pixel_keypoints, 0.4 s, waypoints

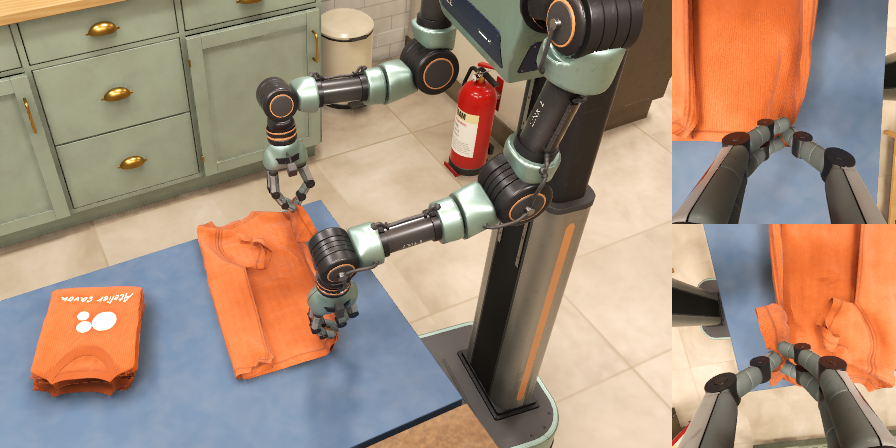R -93 -44 1591, 9 83 55, -95 24 -21, 0, tips 0 -11 145, 12 1 146, -12 2 146. L -8 191 1418, -2 60 80, 95 -25 21, 0, tips 0 6 146, 12 -2 147, -12 -5 146. Base. Camera 1162, 1 -73 -68

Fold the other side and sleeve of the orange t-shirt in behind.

R430397495443471495434474495t500527483i500479487m500480489 L487605497494651497484657498t500471481i500524486m500523488 B500500500
